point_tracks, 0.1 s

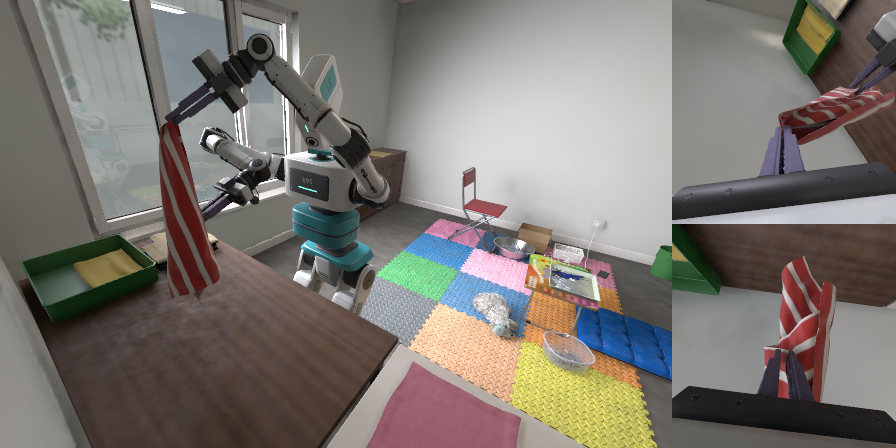R -406 -9 812, -59 65 -47, 77 29 -57, 13. L -380 -245 655, -80 59 0, 52 69 50, 3. Base. Camera 1478, 3 -91 -41
0: (227.0, 194.7, 0.868)
1: (192.2, 218.3, 0.821)
2: (197.7, 221.4, 0.803)
10: (213.8, 87.5, 0.654)
11: (176.6, 122.4, 0.660)
12: (168.6, 113.7, 0.649)
base: (0.000, 0.000, 0.000)

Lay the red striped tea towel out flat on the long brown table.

0: (227.3, 194.8, 0.867)
1: (192.5, 218.4, 0.820)
2: (198.0, 221.6, 0.802)
10: (213.9, 87.5, 0.654)
11: (176.8, 122.6, 0.661)
12: (168.4, 113.4, 0.649)
